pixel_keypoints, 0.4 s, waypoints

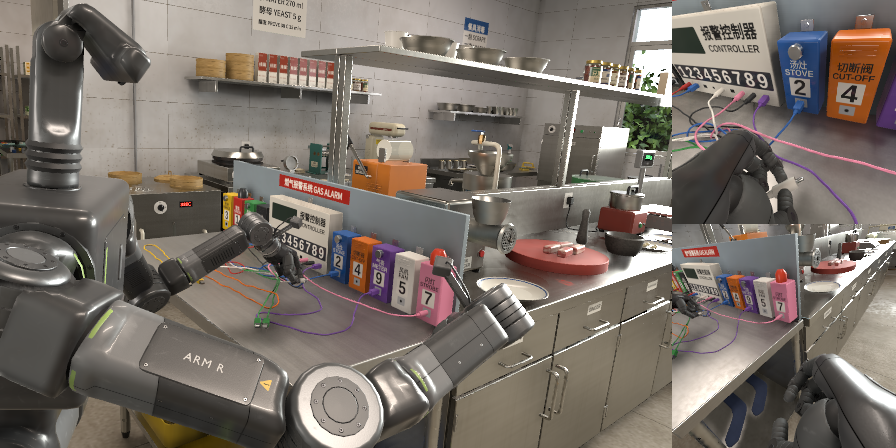R 145 219 889, -62 62 49, 52 -14 84, 10, tips 18 29 106, 17 65 108, 7 43 74, -10 40 66, -21 40 59. L -100 165 1439, 39 91 12, -14 18 -97, 0, tips 17 -35 106, 19 -56 109, 6 -45 63, -10 -43 56, -22 -42 51. Base. Camera 526, 6 -98 -21

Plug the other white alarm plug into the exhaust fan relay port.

R635634500579695498588684502t499500500i500500500m500500500r500500500l500500500 L453532488470588509469587503t503480487i504519486m500500500r499501499l500500500 B500500500
